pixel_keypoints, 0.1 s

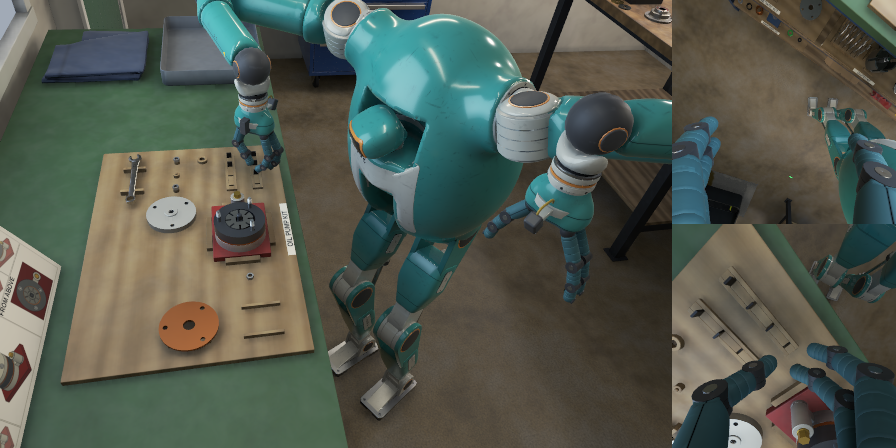R -183 -142 1196, -8 72 69, 91 34 -26, 21, tips 0 -16 145, 12 31 147, -12 13 146. L 290 51 778, -8 72 69, -65 -56 51, 126, tips 0 75 145, 12 -74 147, -12 -74 147. Base. Camera 822, 7 -72 -69

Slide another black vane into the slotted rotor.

R418339508411401509428410507t500500500i500500500m500500500 L723460499 B500500500
